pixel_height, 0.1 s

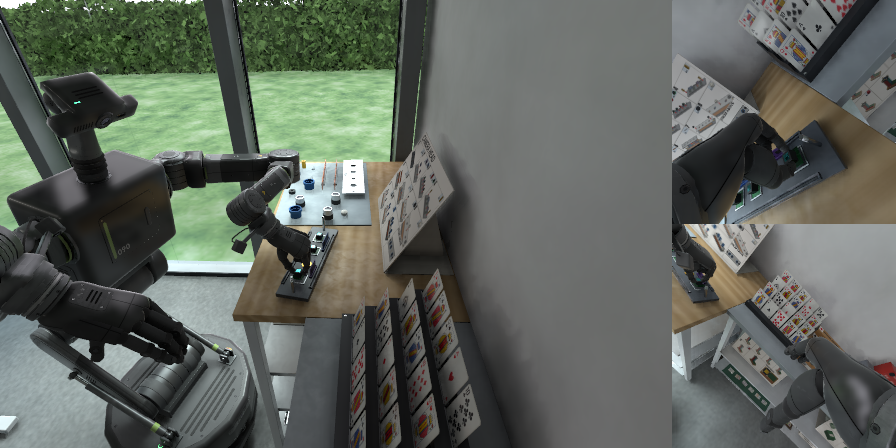R -298 422 322, 1 100 0, 99 -1 16, 96, tips 15 -12 123, 21 106 124, 4 106 125, -13 107 122, -28 104 102. L -115 606 699, 5 99 16, -98 1 22, 6, tips 16 -31 124, 16 -60 126, 7 -45 64, -10 -43 57, -22 -42 51. Base. Camera 654, -1 55 83, 100 3 0

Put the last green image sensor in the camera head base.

R139347232500500500500 L298269048500500500494t501490498i501510497m500500500r500500500l500500500 B500500500
